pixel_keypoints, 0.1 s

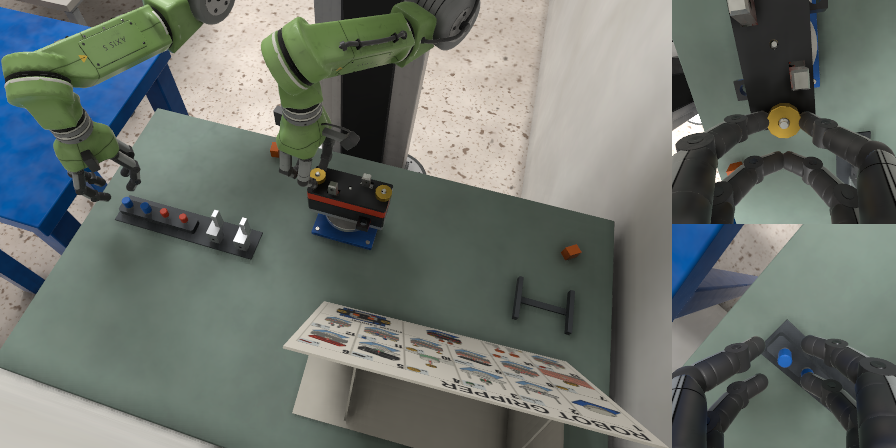R -412 -76 869, 0 48 88, 88 -42 23, 29, tips 19 -23 146, 18 22 146, -18 22 147, -18 -23 147. L -49 -94 823, 1 48 88, -44 79 -43, 21, tips 19 18 146, 18 -19 146, -18 -5 142, -18 5 143. Base. Camera 1603, -1 -48 -88

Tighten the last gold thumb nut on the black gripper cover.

R249377500266446499293429501t500500500i500500500m500500500r500500500 L467350501468426505476410496t500476489i500535483m500522487r500477487 B500500500
